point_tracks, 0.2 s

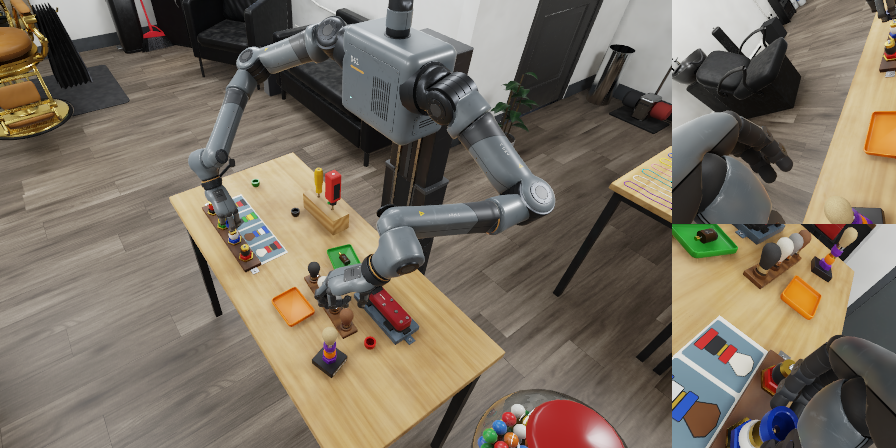R -348 -6 1389, -6 66 75, 56 64 -52, 25, tips 17 24 123, 25 66 125, 6 67 125, -13 42 57. L 19 173 941, -2 72 69, 100 7 -6, 58, tips 17 -10 124, 27 -84 125, 6 -85 125, -13 -40 66. Base. Camera 1064, 1 -72 -69
0: (225.0, 195.5, 1.299)
1: (227.2, 216.8, 1.401)
2: (233.0, 225.6, 1.377)
3: (0.017, 0.024, 0.123)
4: (0.025, 0.066, 0.125)
5: (0.006, 0.067, 0.125)
6: (-0.013, 0.042, 0.057)
10: (345.1, 265.4, 0.858)
11: (360.8, 301.6, 0.939)
12: (326.1, 298.7, 0.943)
13: (0.017, -0.010, 0.124)
14: (0.027, -0.084, 0.125)
15: (0.006, -0.085, 0.125)
16: (-0.013, -0.040, 0.066)
base: (0.000, 0.000, 0.000)

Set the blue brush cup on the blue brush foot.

0: (225.1, 195.8, 1.301)
1: (228.2, 218.7, 1.399)
2: (232.1, 224.6, 1.382)
3: (0.018, 0.040, 0.120)
4: (0.024, 0.057, 0.123)
5: (0.006, 0.060, 0.122)
6: (-0.013, 0.041, 0.058)
10: (345.1, 265.5, 0.858)
11: (360.8, 301.7, 0.939)
12: (326.1, 298.8, 0.943)
